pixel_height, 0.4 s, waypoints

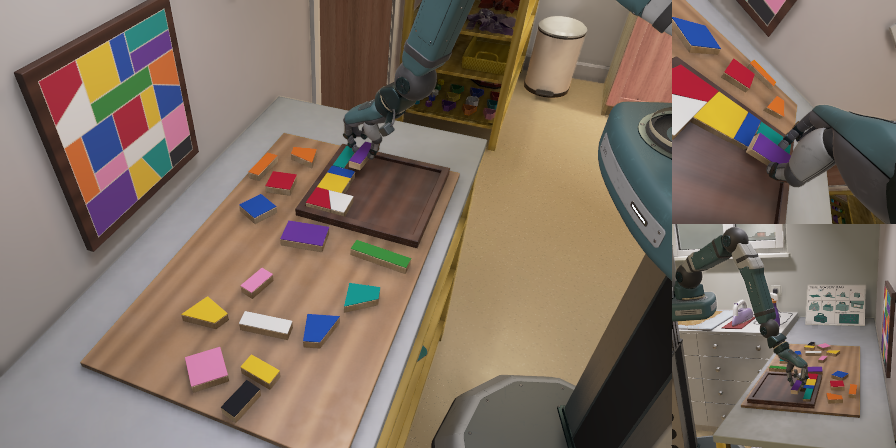R 59 674 1000, 7 99 10, -80 -1 59, 14, tips 15 26 124, 16 65 125, 7 45 65. Base. Camera 746, 0 66 75, 100 0 0

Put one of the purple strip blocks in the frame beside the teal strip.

R366149069500501499487t500504499i500496499m500500500 B500500500
